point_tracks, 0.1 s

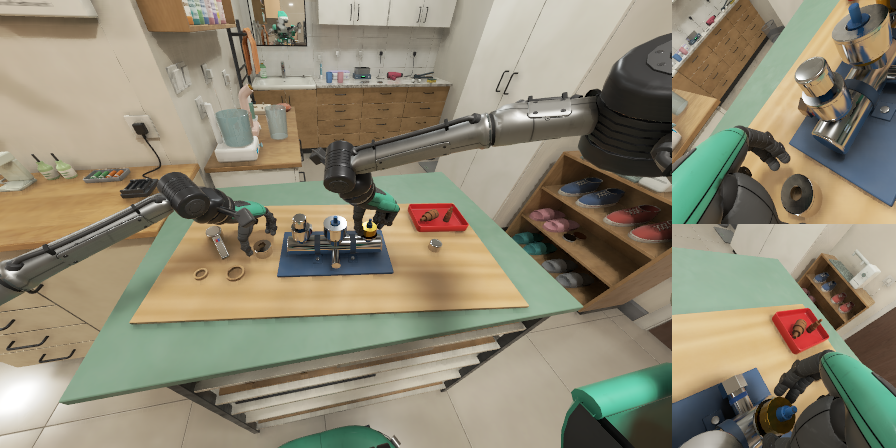R 81 7 540, -2 74 68, 82 -37 43, 39, tips 15 19 124, 24 73 126, 6 73 125, -10 42 56, -22 41 51. L -188 40 557, -1 74 67, -42 60 -68, 64, tips 15 -7 124, 24 -86 125, 6 -86 125, -10 -41 66, -22 -39 59. Base. Head -11 36. Camera 1332, 2 -74 -67
0: (375.5, 183.1, 0.459)
1: (359.1, 230.5, 0.527)
2: (377.7, 221.2, 0.552)
3: (0.015, 0.019, 0.124)
4: (0.024, 0.073, 0.126)
5: (0.006, 0.073, 0.125)
6: (-0.010, 0.042, 0.056)
7: (-0.022, 0.041, 0.051)
10: (246.9, 199.8, 0.476)
11: (247.6, 250.7, 0.528)
12: (269.7, 228.5, 0.585)
13: (0.015, -0.007, 0.124)
14: (0.024, -0.086, 0.125)
15: (0.006, -0.086, 0.125)
16: (-0.010, -0.041, 0.066)
17: (-0.022, -0.039, 0.059)
base: (0.000, 0.000, 0.000)
head: (-0.197, 0.635)

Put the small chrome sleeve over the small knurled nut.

0: (375.4, 182.8, 0.458)
1: (364.0, 233.3, 0.520)
2: (372.9, 218.2, 0.559)
4: (0.024, 0.074, 0.126)
5: (0.006, 0.074, 0.125)
6: (-0.010, 0.040, 0.062)
7: (-0.021, 0.040, 0.056)
10: (246.9, 199.3, 0.476)
11: (247.6, 250.4, 0.527)
12: (269.8, 228.1, 0.585)
13: (0.016, -0.007, 0.124)
16: (-0.010, -0.041, 0.065)
